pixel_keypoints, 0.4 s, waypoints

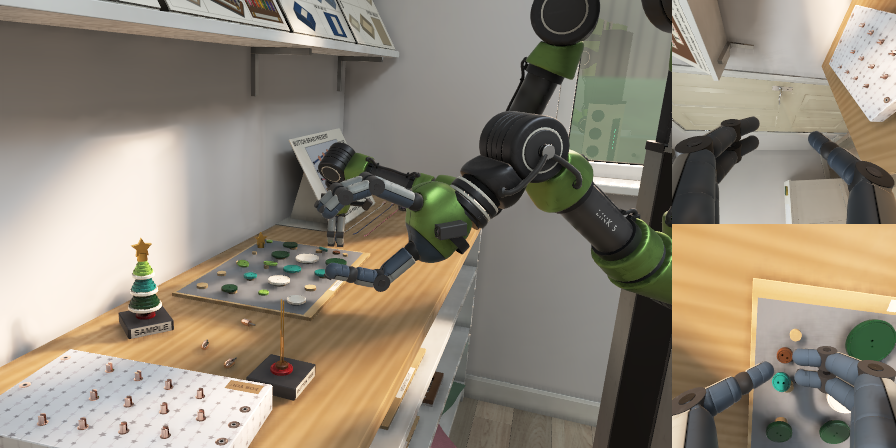R 3 54 1446, -4 96 26, -11 26 -96, 18, tips 0 -18 129, 12 17 130, -12 17 131. L 0 16 596, -96 16 -22, 9 95 29, 53, tips 0 35 145, 12 -35 146, -12 -35 146. Base. Camera 1265, 4 -96 -26

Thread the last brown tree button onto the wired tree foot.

R501464501501529498497534504t500500500i500500500m500500500 L602493498503571500496470497t500500500i500500500m500500500 B499500501
